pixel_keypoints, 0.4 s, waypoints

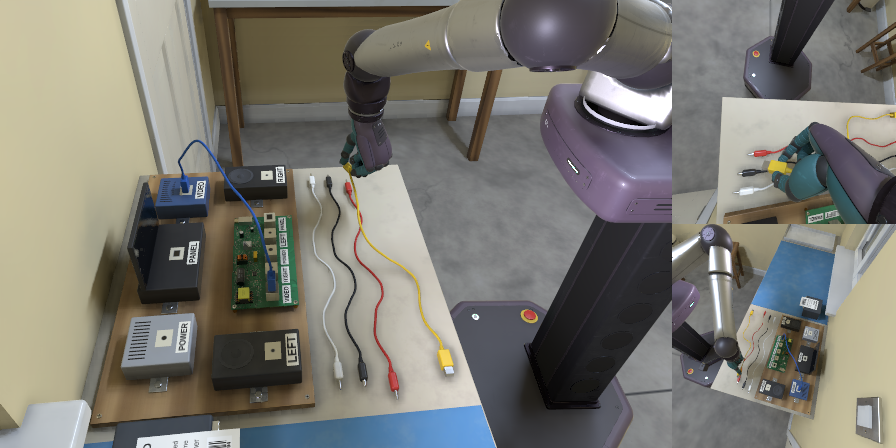R 28 -110 970, -52 37 77, 70 70 13, 4, tips 16 33 124, 16 59 125, 6 44 63, -10 41 57, -22 41 52. Base. Camera 656, 3 -74 -68

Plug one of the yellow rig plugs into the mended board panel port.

R538365484485414456489428448t502520492i503479491m500501499r499503499l500501499 B500500500
